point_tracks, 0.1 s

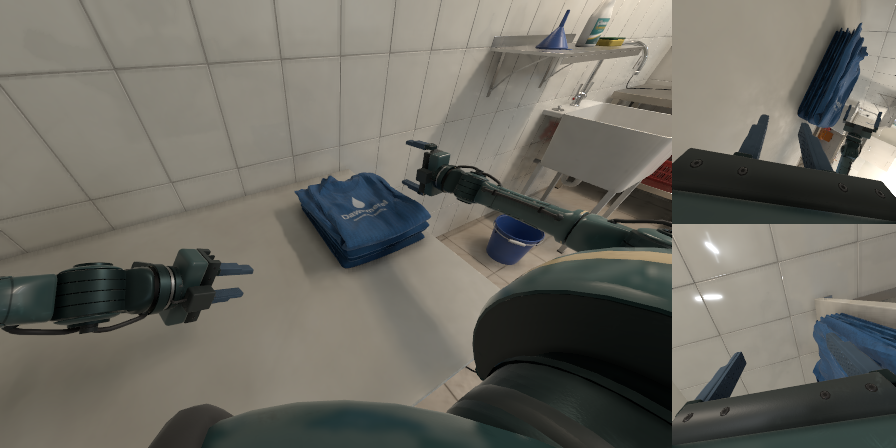R 217 -180 717, -47 -46 75, 5 84 55, 110. L -185 110 463, 52 13 85, 43 -89 -13, 41. Base. Head -28 40. Camera 1297, 0 -77 -64
0: (439.9, 175.1, 0.626)
1: (410.4, 140.3, 0.681)
2: (405.5, 182.7, 0.752)
10: (171.2, 286.1, 0.362)
11: (245.4, 266.5, 0.459)
12: (233.3, 293.8, 0.467)
base: (0.000, 0.000, 0.000)
head: (-0.489, 0.698)

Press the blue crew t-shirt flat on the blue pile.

0: (438.3, 176.7, 0.632)
1: (409.2, 141.8, 0.686)
2: (404.5, 183.7, 0.758)
10: (171.2, 286.2, 0.362)
11: (245.4, 266.5, 0.459)
12: (233.3, 293.8, 0.467)
